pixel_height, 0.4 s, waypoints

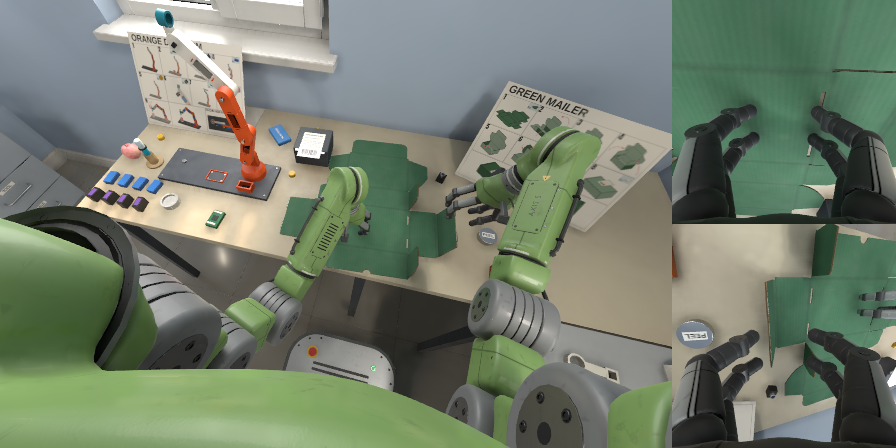R 330 580 364, -30 95 10, -94 -31 13, 54, tips 18 -35 146, 18 35 147, -18 35 147, -18 -34 146. L 39 697 392, 6 98 17, -99 3 15, 60, tips 18 38 147, 18 -39 147, -18 -38 147, -18 38 147. Base. Camera 717, 0 87 49, 100 0 0

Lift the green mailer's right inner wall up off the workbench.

R453223075502500502486t500507500i500493500m500493500r500507500 L347227007501500503515t500500500i500486502m500500500r500500500 B500500500
